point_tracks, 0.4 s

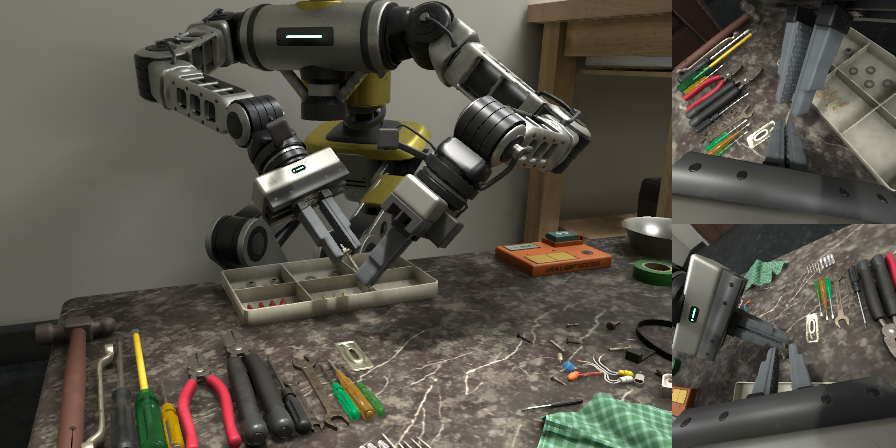R 8 28 711, 54 78 -32, -82 40 -41, 15. L 39 57 695, -62 76 19, 40 10 91, 2. Camera 739, 0 -96 -27
0: (289.4, 171.0, 0.750)
1: (353.4, 240.5, 0.719)
2: (329.6, 252.7, 0.704)
10: (435.9, 192.8, 0.672)
11: (371.8, 272.6, 0.705)
12: (365.0, 272.2, 0.685)

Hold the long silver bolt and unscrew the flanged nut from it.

0: (289.0, 171.1, 0.751)
1: (358.0, 234.0, 0.709)
2: (324.6, 258.9, 0.714)
10: (436.2, 192.8, 0.671)
11: (371.8, 272.6, 0.704)
12: (365.7, 272.2, 0.685)
